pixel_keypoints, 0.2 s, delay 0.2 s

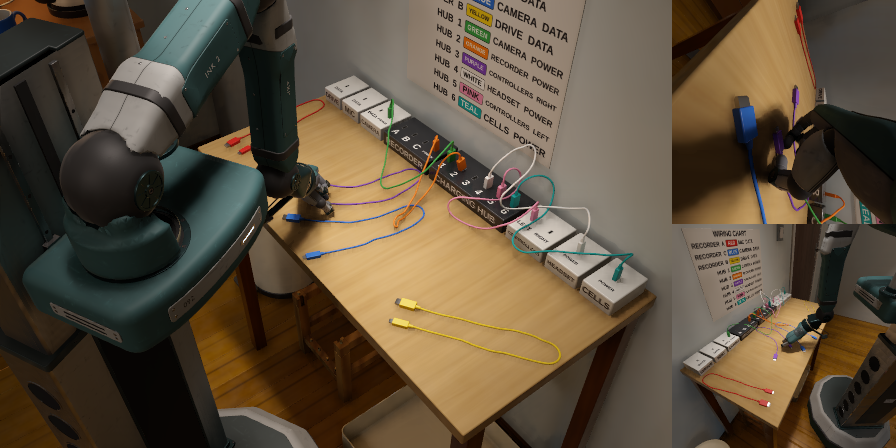R -10 -43 1362, 59 52 62, -17 -67 72, 5, tips 17 32 106, 19 60 107, 6 45 63. Base. Camera 897, -5 -73 -68

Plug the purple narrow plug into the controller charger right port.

R458421501494474502493466499t501504501i500497502m500499511 B500500500
